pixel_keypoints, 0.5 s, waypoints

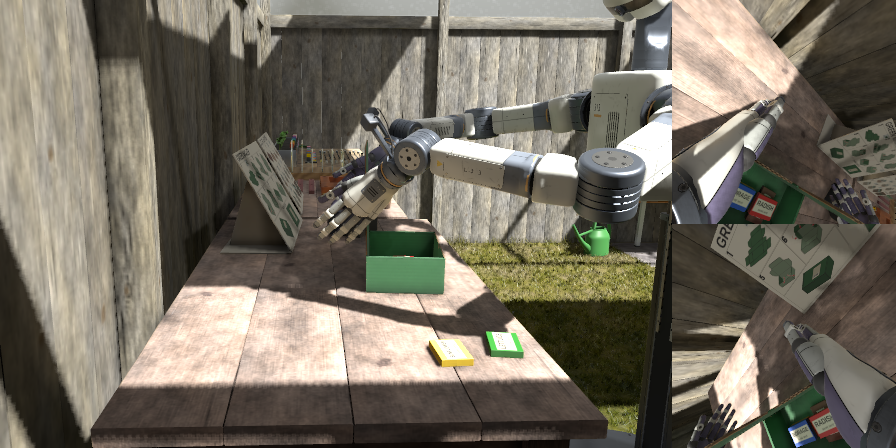R 50 -111 1557, -31 43 -85, -64 56 52, 29, tips 55 104 74, 27 143 97, 4 153 102, -17 145 97, -40 123 85. L 32 -58 1298, -18 4 98, 69 -71 15, 29, tips 56 -104 74, 27 -143 97, 4 -153 102, -18 -145 97, -40 -123 85. Base. Camera 428, 0 -98 -21

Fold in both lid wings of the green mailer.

R538408487533424486518445490i500500500m500500500r500500500l500500500 L538447516531443515514471513t501500500i500500501m500500500r500500500l500500500 B500500500
